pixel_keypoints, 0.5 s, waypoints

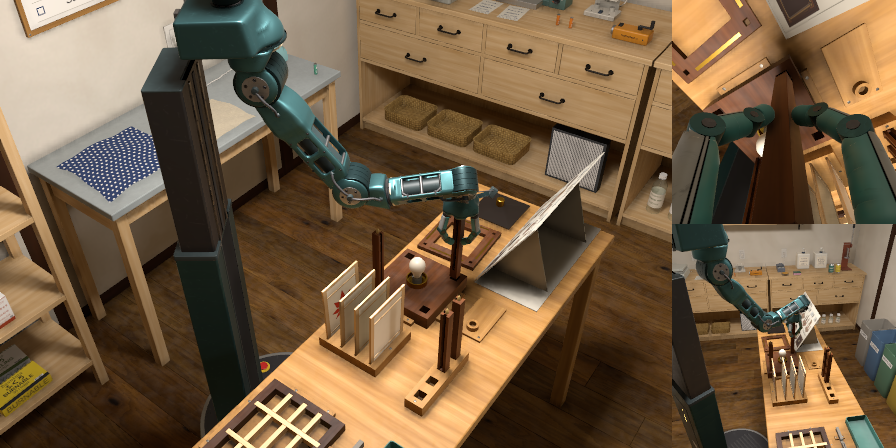R 321 35 1860, 5 77 64, -16 63 -76, 21, tips 0 -19 152, 15 8 152, -18 10 153. Base. Camera 1407, -5 -77 -63

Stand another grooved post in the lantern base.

R623468503621517500620527506t500507497i495497497m508493496 B500500501
